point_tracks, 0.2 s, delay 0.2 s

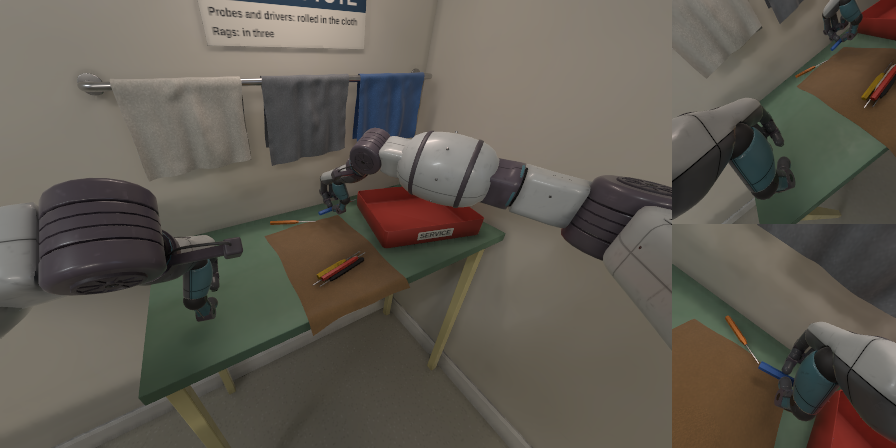R -9 -48 785, -5 80 60, -56 -52 65, 0, tips 25 43 134, 28 69 135, 8 55 81. L -221 132 444, 0 83 55, 31 53 -79, 10, tips 24 -36 134, 26 -80 136, 9 -54 92. Base. Head -17 33. Camera 438, 0 -84 -54
0: (333.9, 172.9, 0.713)
1: (334.0, 209.4, 0.779)
2: (330.5, 206.4, 0.792)
3: (0.025, 0.043, 0.134)
4: (0.028, 0.069, 0.135)
5: (0.008, 0.055, 0.081)
10: (189.0, 244.5, 0.377)
11: (210.2, 304.1, 0.432)
12: (211.5, 291.1, 0.455)
13: (0.024, -0.036, 0.134)
14: (0.026, -0.080, 0.136)
15: (0.009, -0.054, 0.092)
base: (0.000, 0.000, 0.000)
head: (-0.297, 0.576)

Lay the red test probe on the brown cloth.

0: (335.1, 180.7, 0.656)
1: (335.7, 220.2, 0.718)
2: (332.0, 216.8, 0.731)
3: (0.025, 0.046, 0.133)
4: (0.028, 0.066, 0.133)
5: (0.008, 0.054, 0.082)
10: (189.0, 244.4, 0.377)
11: (210.1, 304.1, 0.431)
12: (211.4, 291.1, 0.455)
13: (0.024, -0.035, 0.134)
14: (0.026, -0.079, 0.136)
